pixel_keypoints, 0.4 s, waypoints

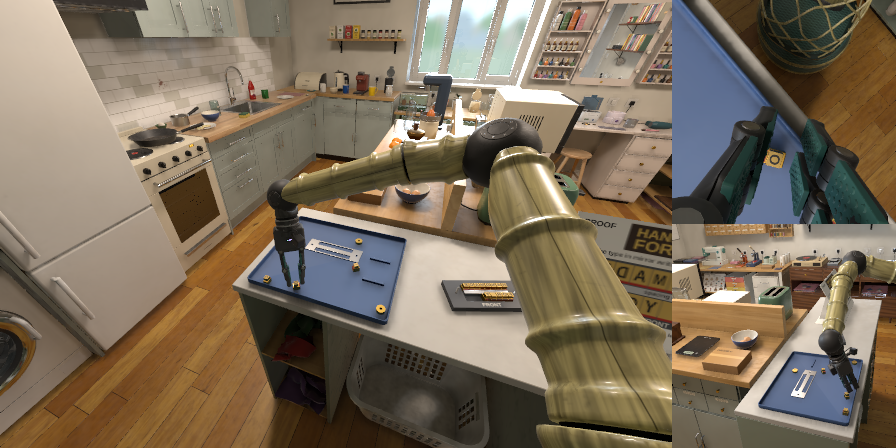R -117 149 743, 9 96 26, -97 14 -18, 24. Base. Camera 1507, 0 -81 -59

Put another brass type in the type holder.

R455527521467583519452587520 B500500500
